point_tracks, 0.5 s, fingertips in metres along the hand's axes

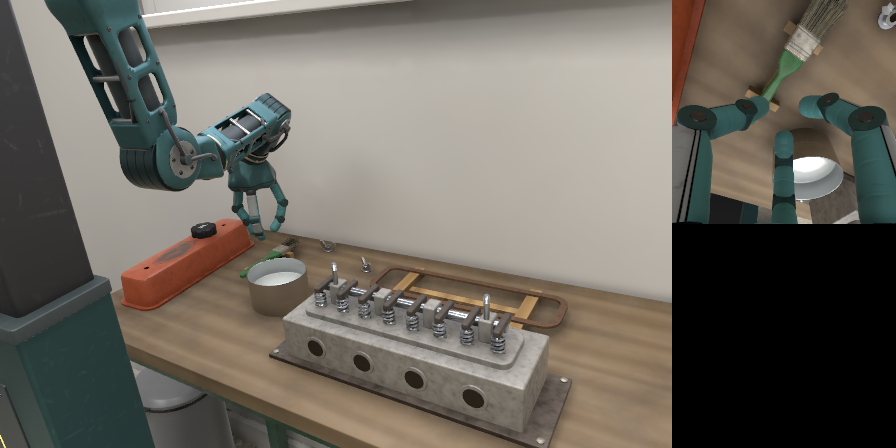R -151 10 1094, 14 92 37, 86 7 -51, 31, tips 0 -24 152, 21 12 152, -21 12 152. Base. Camera 498, -10 -92 -37
0: (250.2, 172.1, 1.049)
1: (252.0, 226.8, 1.107)
2: (271.7, 228.8, 1.081)
3 thumb: (0.000, -0.024, 0.152)
4 index: (0.021, 0.012, 0.152)
5 middle: (-0.021, 0.012, 0.152)
base: (0.000, 0.000, 0.000)

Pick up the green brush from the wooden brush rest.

0: (252.1, 178.2, 1.055)
1: (251.7, 231.8, 1.114)
2: (270.7, 235.4, 1.086)
4 index: (0.021, 0.012, 0.153)
5 middle: (-0.021, 0.012, 0.153)
